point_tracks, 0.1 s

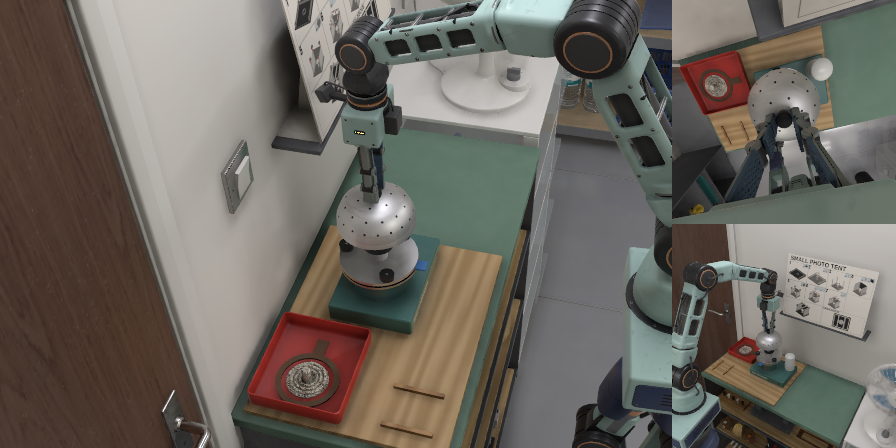R 64 -66 1545, 8 71 70, 31 -69 66, 25. Base. Camera 2188, -8 -71 -70
0: (368.6, 128.6, 1.461)
1: (369.0, 192.7, 1.531)
2: (376.5, 175.2, 1.560)
base: (0.000, 0.000, 0.000)

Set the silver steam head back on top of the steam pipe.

0: (368.6, 128.5, 1.461)
1: (367.2, 196.7, 1.524)
2: (378.2, 171.0, 1.567)
